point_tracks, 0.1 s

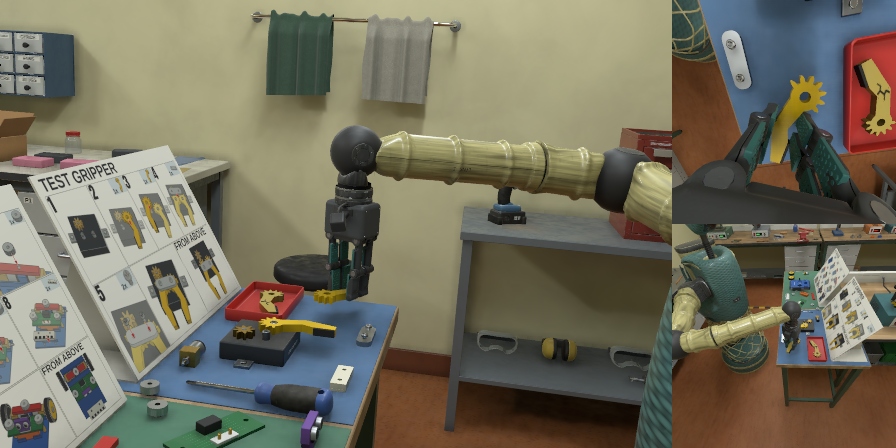R 21 105 1227, -6 97 22, -79 -18 58, 26. Base. Camera 428, 6 -97 -22
0: (351.4, 216.1, 1.200)
1: (358.1, 287.2, 1.213)
2: (336.4, 281.0, 1.240)
base: (0.000, 0.000, 0.000)

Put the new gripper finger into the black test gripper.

0: (342.9, 206.4, 1.156)
1: (345.2, 279.6, 1.171)
2: (332.4, 274.8, 1.194)
